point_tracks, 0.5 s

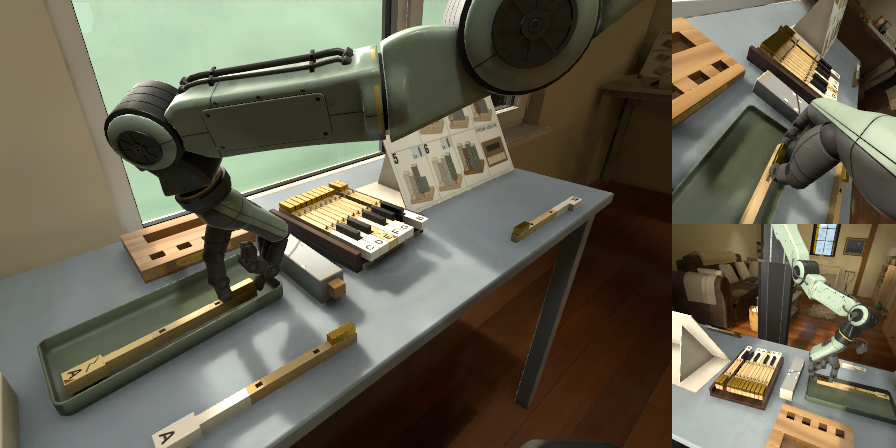R -137 89 551, -13 93 35, 73 -15 67, 21, tips 19 28 149, 20 82 150, 8 54 76, -13 46 71. Base. Camera 373, -3 -88 -47
0: (246.4, 206.8, 0.509)
1: (229.6, 286.9, 0.537)
2: (254.6, 279.8, 0.565)
3: (0.019, 0.028, 0.149)
4: (0.020, 0.082, 0.150)
5: (0.008, 0.054, 0.076)
6: (-0.013, 0.046, 0.071)
base: (0.000, 0.000, 0.000)

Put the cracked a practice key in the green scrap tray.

0: (246.9, 210.4, 0.512)
1: (229.5, 289.9, 0.540)
2: (255.1, 282.5, 0.568)
3: (0.019, 0.027, 0.149)
4: (0.020, 0.083, 0.150)
6: (-0.013, 0.045, 0.071)
